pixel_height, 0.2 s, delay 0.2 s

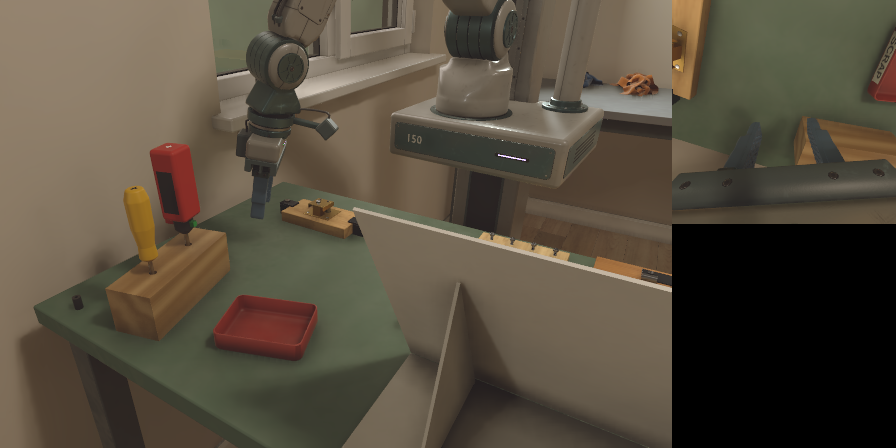R -123 315 713, -18 98 4, -4 3 -100, 52. Base. Camera 426, 0 45 90, 100 1 0

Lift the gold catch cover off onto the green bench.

R280195104502465494500
